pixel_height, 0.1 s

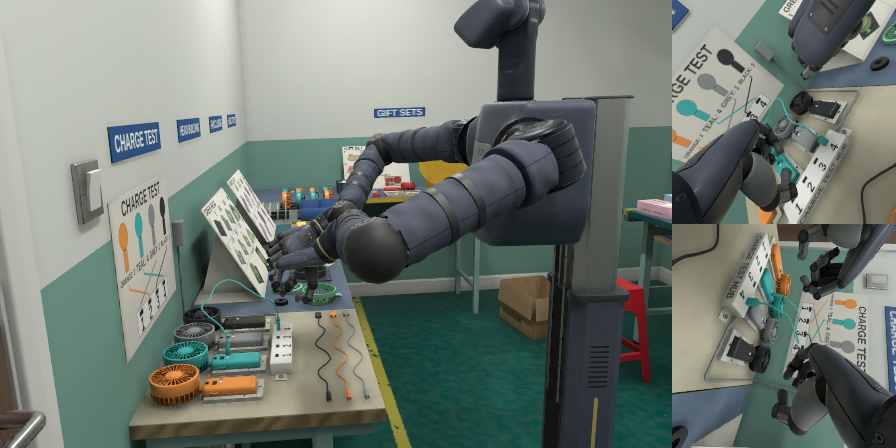R -170 385 1301, -75 57 33, -42 -3 -91, 7, tips 18 31 106, 18 63 108, 6 43 74, -10 40 66, -22 39 59. L -114 402 1103, -27 96 -7, 90 23 -37, 12, tips 17 -28 106, 18 -66 107, 6 -44 74, -10 -40 66, -21 -39 59. Base. Camera 521, -1 21 98, 100 3 0

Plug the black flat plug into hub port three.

R277259139502512499499t500500500i500500500m500500500r500501500l501500500 L299293119520489490500t501499500i500500500m500500500r500500500l499500500 B500500500
